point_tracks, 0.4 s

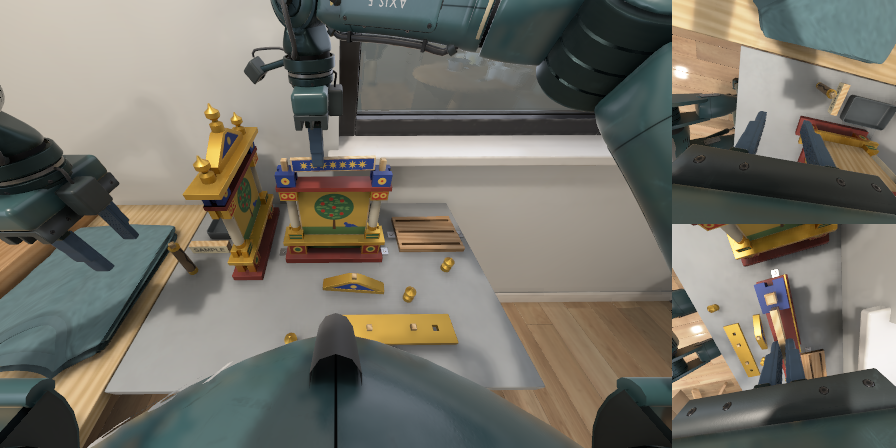R -33 -121 409, 2 70 72, 0 -72 70, 7. L -328 34 331, 0 70 71, -1 -71 70, 48. Base. Head 0 46. Camera 491, 0 -70 -72
0: (310.3, 81.0, 0.323)
1: (316.6, 160.5, 0.400)
2: (317.4, 153.0, 0.419)
10: (35.7, 177.5, 0.246)
11: (127.9, 229.2, 0.355)
12: (96.3, 265.7, 0.307)
base: (0.000, 0.000, 0.000)
head: (-0.001, 0.798)

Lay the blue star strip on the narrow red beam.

0: (314.1, 84.7, 0.326)
1: (318.0, 161.9, 0.405)
2: (318.5, 156.2, 0.420)
10: (35.8, 177.2, 0.246)
11: (127.9, 229.0, 0.355)
12: (96.4, 265.4, 0.307)
